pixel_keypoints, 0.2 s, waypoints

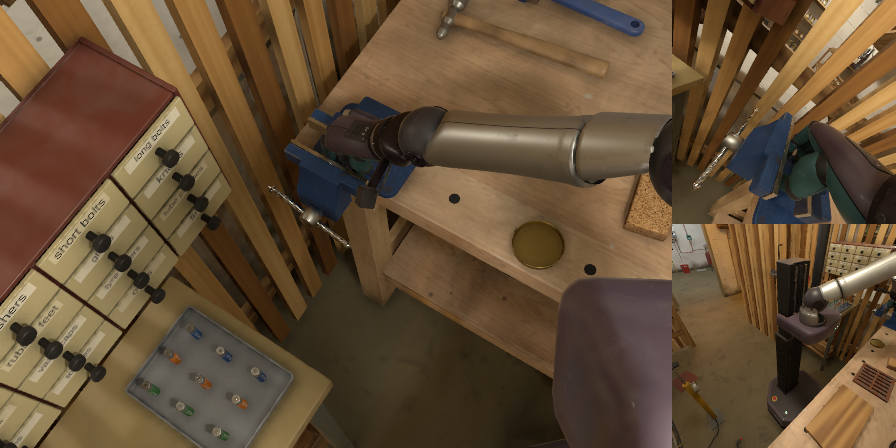R 16 -89 1142, 0 34 94, -83 -52 19, 7, tips 15 31 124, 16 63 126, 6 44 74, -10 40 66, -22 39 60. Camera 1098, -12 -41 -91

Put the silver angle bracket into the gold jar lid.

R509363500514419501504410499t500504500i500494500m500500499r500500500l501500500
